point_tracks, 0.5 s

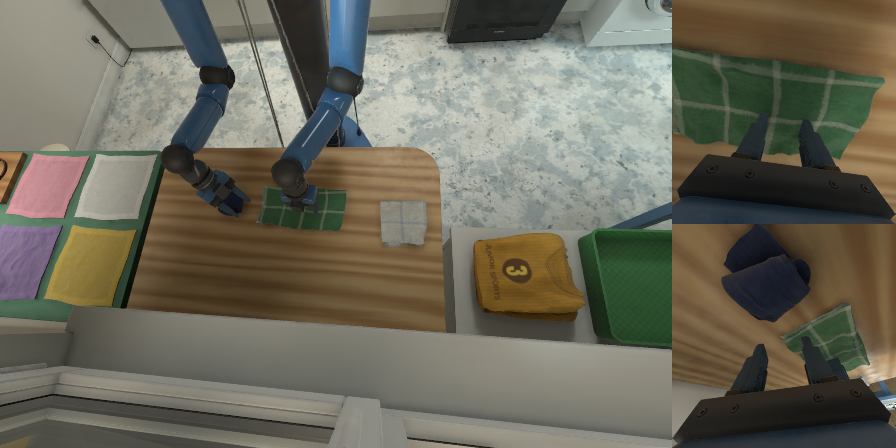R -295 -55 927, 47 49 73, 55 -81 19, 48. L -90 -52 940, 12 31 94, 98 10 -16, 44. Base. Camera 1028, -12 -32 -94
0: (208.4, 182.2, 0.839)
1: (232.0, 214.1, 0.920)
2: (245.5, 196.4, 0.933)
10: (296.8, 190.4, 0.827)
11: (316.1, 207.5, 0.935)
12: (296.1, 205.5, 0.945)
base: (0.000, 0.000, 0.000)

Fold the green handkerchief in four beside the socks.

0: (206.7, 182.3, 0.838)
1: (230.0, 215.0, 0.918)
2: (244.4, 196.7, 0.932)
10: (293.6, 191.1, 0.831)
11: (313.2, 208.2, 0.938)
12: (293.4, 205.9, 0.949)
